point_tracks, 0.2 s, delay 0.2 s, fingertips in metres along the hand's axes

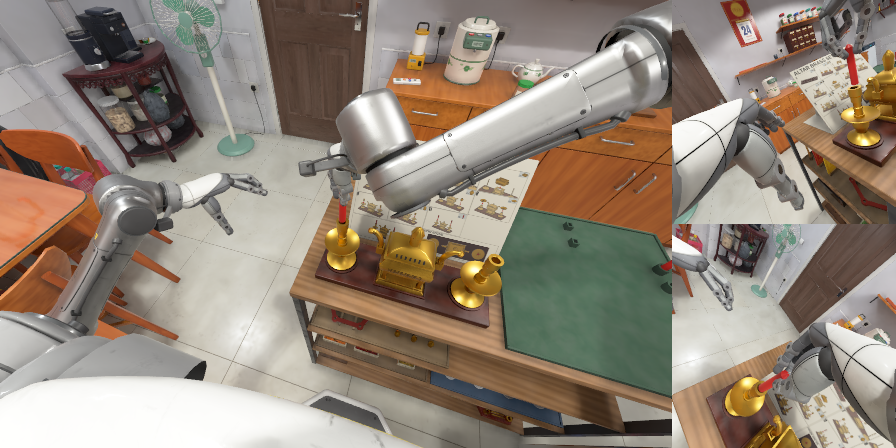R 12 -60 539, 3 63 77, -21 -75 62, 7, tips 16 37 134, 26 59 135, 7 62 135, -11 47 60. L -218 -32 637, 44 47 77, -55 81 -18, 104, tips 9 10 133, 25 -112 135, 6 -113 135, -11 -113 131. Base. Camera 651, 0 -63 -78
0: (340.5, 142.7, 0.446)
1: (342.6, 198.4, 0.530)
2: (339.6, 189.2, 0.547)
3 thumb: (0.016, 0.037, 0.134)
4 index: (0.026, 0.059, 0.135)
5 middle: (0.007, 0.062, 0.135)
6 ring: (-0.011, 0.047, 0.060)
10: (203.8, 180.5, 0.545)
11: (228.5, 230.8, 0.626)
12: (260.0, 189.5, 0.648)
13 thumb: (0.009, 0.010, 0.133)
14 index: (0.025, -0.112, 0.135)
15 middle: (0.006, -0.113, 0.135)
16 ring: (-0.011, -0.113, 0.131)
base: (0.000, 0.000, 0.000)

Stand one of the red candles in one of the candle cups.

0: (341.9, 143.3, 0.446)
1: (343.4, 197.7, 0.533)
2: (341.1, 190.9, 0.545)
3 thumb: (0.013, 0.044, 0.132)
4 index: (0.025, 0.057, 0.134)
5 middle: (0.006, 0.057, 0.133)
6 ring: (-0.011, 0.046, 0.061)
10: (204.0, 180.4, 0.545)
11: (228.7, 230.8, 0.626)
12: (260.1, 189.5, 0.648)
